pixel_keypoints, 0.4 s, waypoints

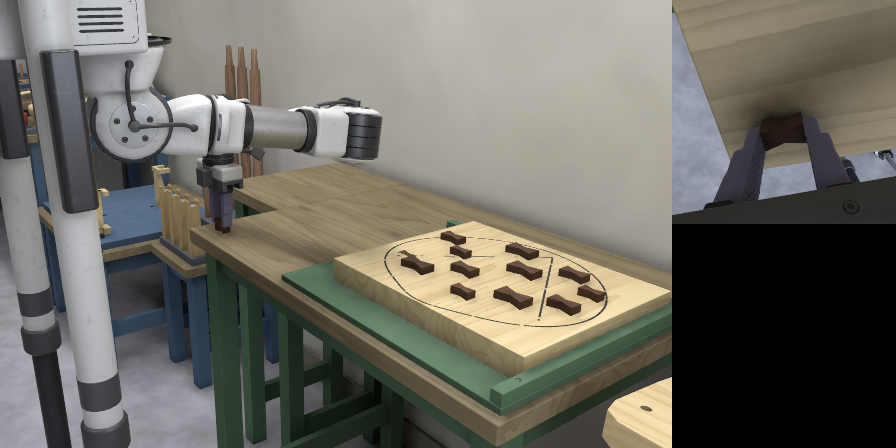R -239 -12 1433, -1 95 32, 62 26 -74, 33. Base. Camera 485, 0 -95 -33

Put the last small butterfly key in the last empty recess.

R383383491384465483388469500 B500500500
